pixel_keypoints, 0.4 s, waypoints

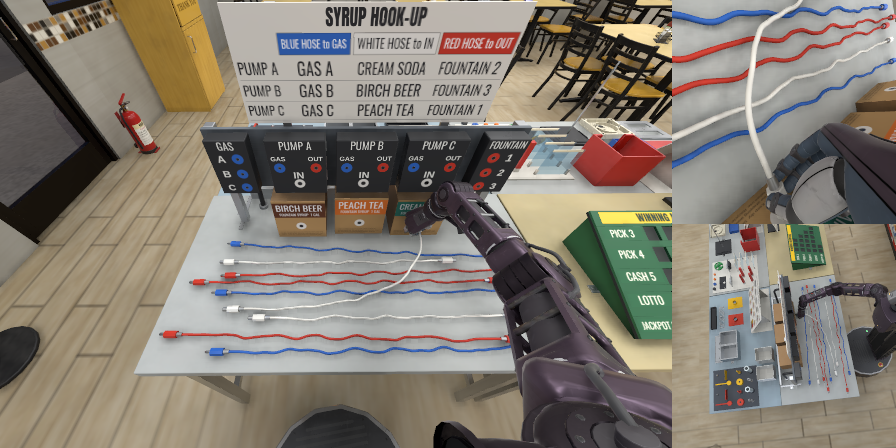R 253 19 781, 33 22 92, -90 38 23, 9, tips 12 30 103, 18 51 106, 3 51 105, -9 36 47, -18 35 43. Base. Head -9 49. Camera 660, 0 -66 -75

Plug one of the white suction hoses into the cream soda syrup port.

R580494502588504500575510503t500495501i500506500m500506500r500500500l501499501 E500500
